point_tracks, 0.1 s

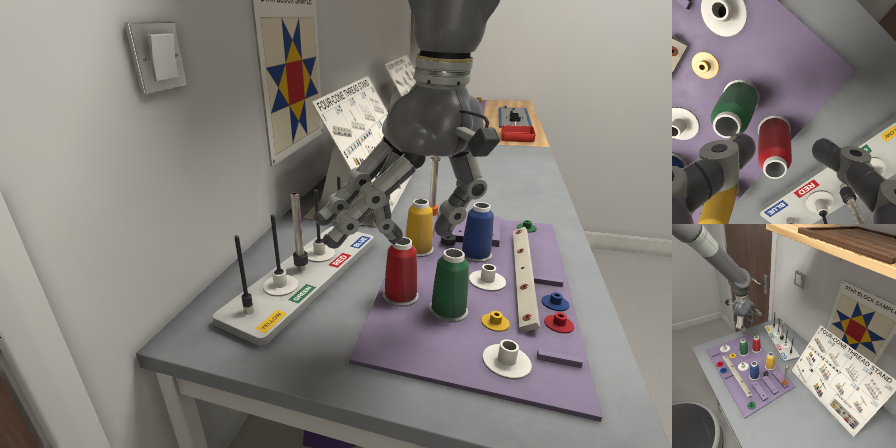R 109 0 532, -3 88 48, -96 10 -25, 47, tips 0 -36 176, 30 124 157, 0 34 178, -30 122 160. Base. Camera 404, -4 -90 -44
0: (432.3, 132.4, 0.475)
1: (442.1, 220.8, 0.540)
2: (395.1, 225.9, 0.523)
3: (0.000, -0.036, 0.176)
4: (0.030, 0.124, 0.157)
5: (0.000, 0.034, 0.178)
6: (-0.030, 0.122, 0.160)
base: (0.000, 0.000, 0.000)

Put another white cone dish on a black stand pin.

0: (461.5, 153.4, 0.467)
1: (465.8, 239.8, 0.534)
2: (425.5, 251.0, 0.505)
3: (0.000, -0.037, 0.175)
6: (-0.030, 0.126, 0.155)
